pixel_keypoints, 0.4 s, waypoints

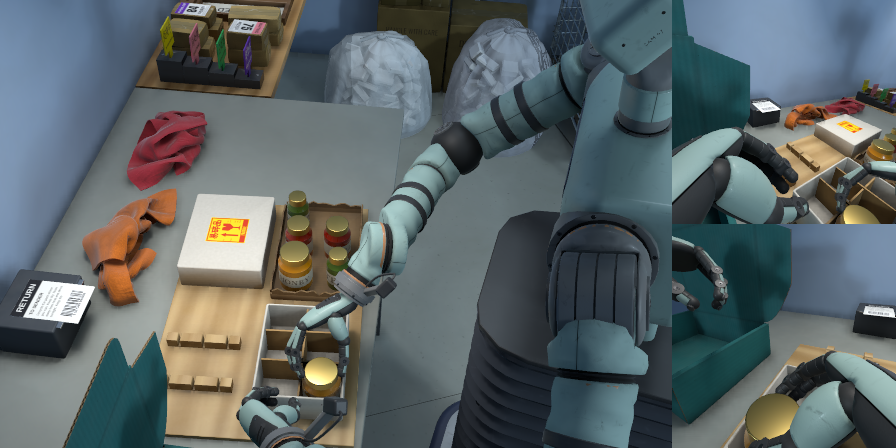R -23 214 1113, 2 100 0, -100 2 0, 45, tips 13 9 105, 18 67 105, 3 68 105. L -69 228 976, 28 -7 96, 94 24 -26, 14, tips 13 -26 105, 18 -53 105, 4 -53 106. Base. Camera 1037, -1 -70 -72

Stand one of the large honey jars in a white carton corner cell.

R482594501508714501458716501t500496500i500505500m500504500 L409806500460768500432754501t500500500i500500500m500500500 B500500500
